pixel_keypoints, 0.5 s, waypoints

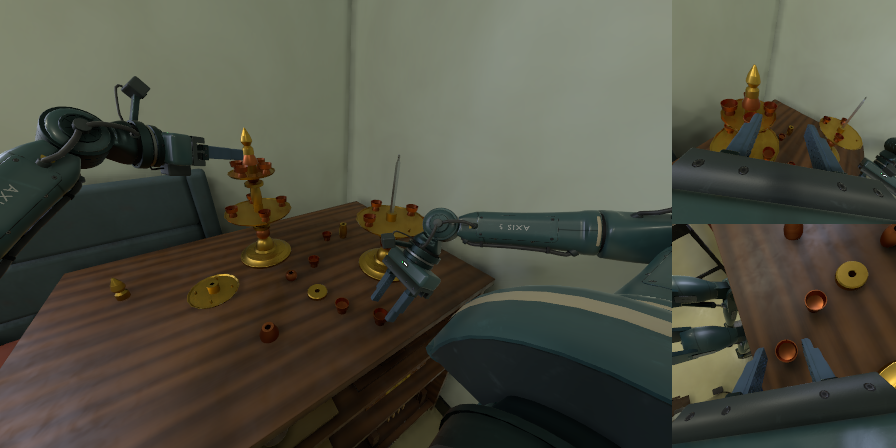R 104 177 486, -50 84 23, -37 -44 82, 49. L -229 -147 464, 52 -18 84, 85 24 -48, 60. Base. Head -39 29. Camera 441, 0 -88 -48

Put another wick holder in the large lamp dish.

R574570527 L321384500 E499500
